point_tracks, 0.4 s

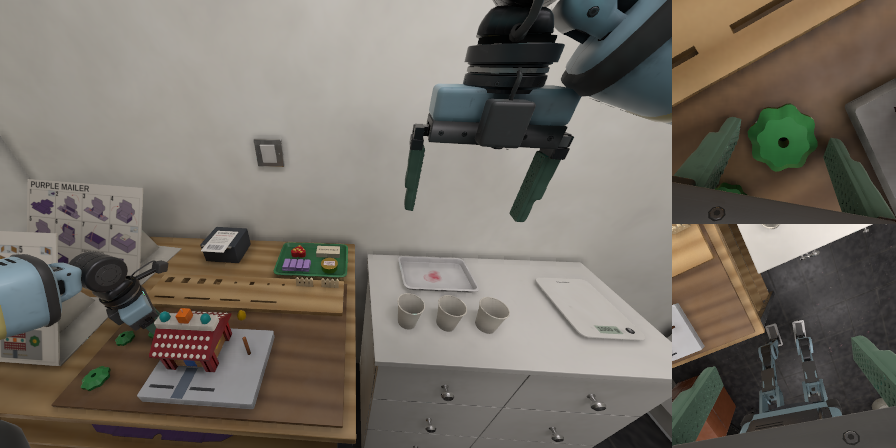R 150 -24 293, 0 84 54, 98 12 -18, 110. L -440 251 622, 13 76 64, 71 38 -59, 72. Base. Camera 580, 0 -84 -54
0: (499.2, 86.2, 0.228)
1: (405.6, 197.1, 0.304)
2: (524.2, 208.4, 0.281)
10: (126.5, 296.1, 0.545)
11: (164.0, 335.5, 0.595)
12: (153.1, 312.8, 0.649)
base: (0.000, 0.000, 0.000)

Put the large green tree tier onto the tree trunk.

0: (499.5, 85.9, 0.227)
1: (405.7, 197.0, 0.304)
2: (524.4, 208.3, 0.281)
10: (128.2, 298.3, 0.549)
11: (165.2, 337.2, 0.599)
12: (154.3, 314.4, 0.653)
